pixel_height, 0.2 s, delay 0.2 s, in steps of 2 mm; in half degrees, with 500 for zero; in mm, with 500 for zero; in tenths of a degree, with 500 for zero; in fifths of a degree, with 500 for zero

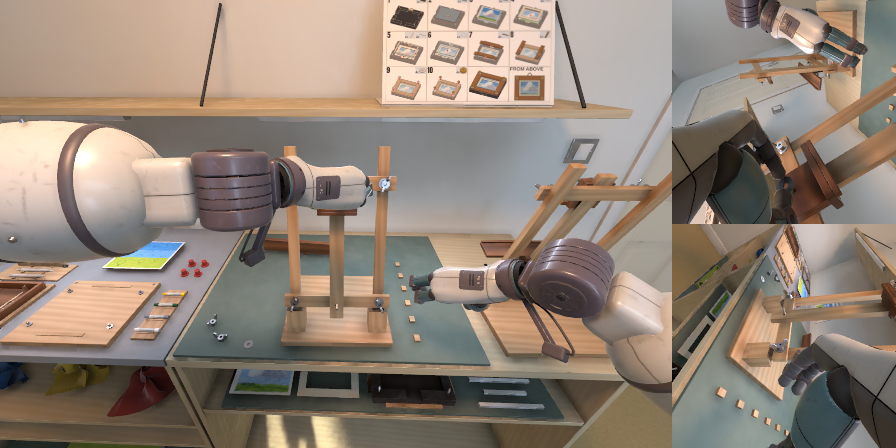R 238 437 428, 15 81 57, -96 -3 29, 78, tips 21 9 153, 34 107 155, 9 107 154. L 3 195 492, 1 25 97, -100 0 0, 5, tips 24 -39 134, 27 -74 135, 9 -55 85. Base. Head 0 30. Camera 1444, 0 50 87, 100 0 0

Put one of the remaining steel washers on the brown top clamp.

R444298503t500500500i500500500m500500500 L336182624500500500495t500497499i500504499m500500500 B500500500
